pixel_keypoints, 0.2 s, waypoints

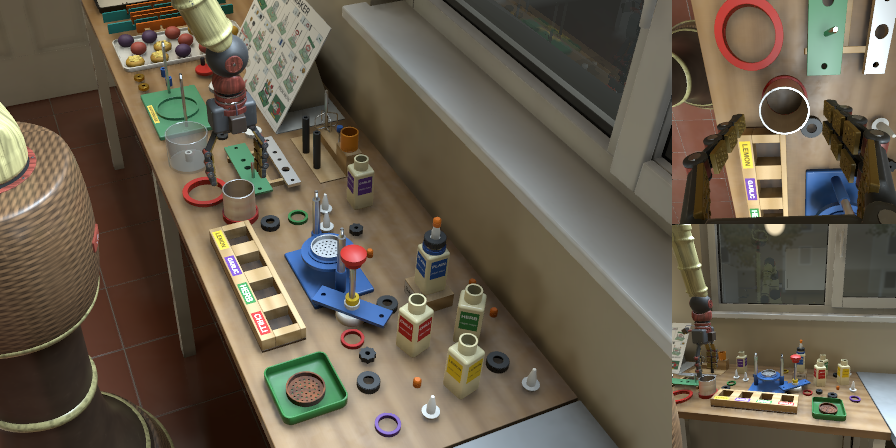R -211 -110 1738, -1 77 64, 91 -25 32, 92. Base. Camera 2001, 1 -77 -64

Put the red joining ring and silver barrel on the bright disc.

R397360505 B500500500
